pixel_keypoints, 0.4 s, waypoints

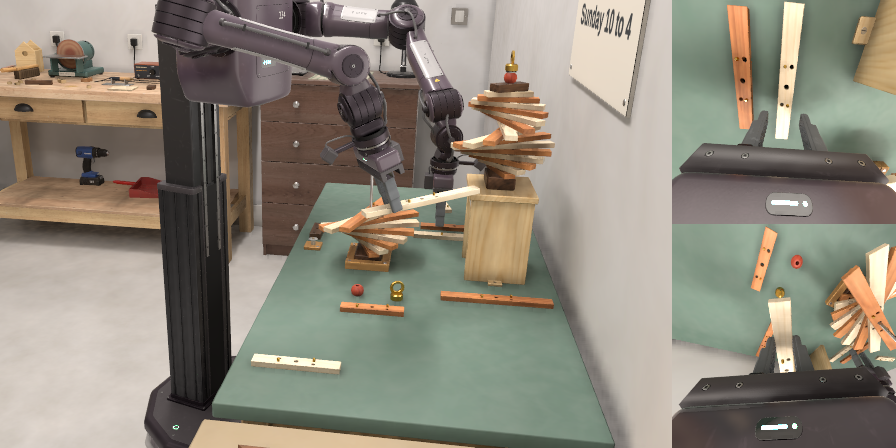R 109 -41 1333, 31 84 45, -37 -33 87, 23. L 260 -15 1722, -3 94 35, -13 34 -93, 44. Base. Camera 627, 2 -94 -34

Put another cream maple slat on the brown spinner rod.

R532333530544414550535411530 L606421500 B500500500
